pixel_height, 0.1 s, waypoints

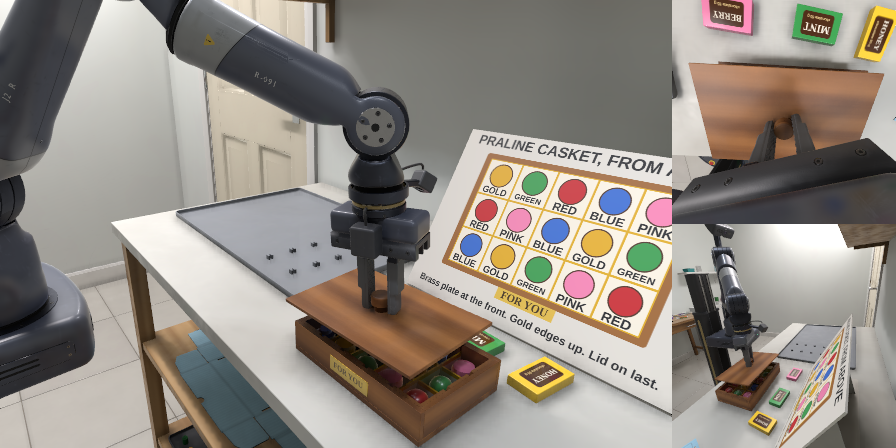R 59 294 530, 6 100 1, 86 -5 -51, 25. Base. Camera 393, 0 34 94, 100 -1 0

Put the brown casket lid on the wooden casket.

R390304096498501507494 B500500500
